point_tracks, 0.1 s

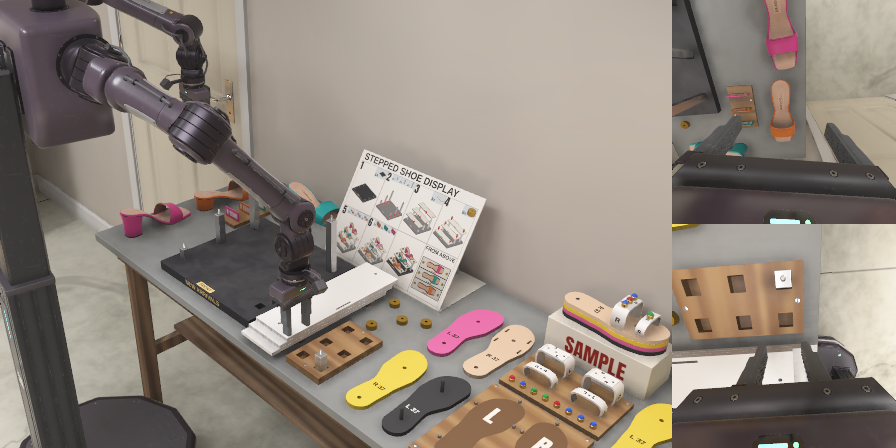R -88 225 1732, 0 88 48, -72 33 -61, 44. L -411 -292 2294, 0 88 48, -56 -40 73, 110. Base. Camera 1106, 1 -88 -48
0: (294.3, 278.3, 1.675)
1: (306.2, 318.0, 1.752)
2: (284.6, 329.8, 1.712)
10: (192.5, 85.1, 2.237)
11: (186.8, 117.7, 2.341)
12: (205.7, 131.0, 2.247)
base: (0.000, 0.000, 0.000)

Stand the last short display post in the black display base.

0: (308.8, 288.0, 1.640)
1: (320.5, 328.1, 1.716)
2: (298.9, 340.4, 1.677)
10: (192.6, 85.1, 2.237)
11: (186.8, 117.7, 2.341)
12: (205.7, 131.0, 2.247)
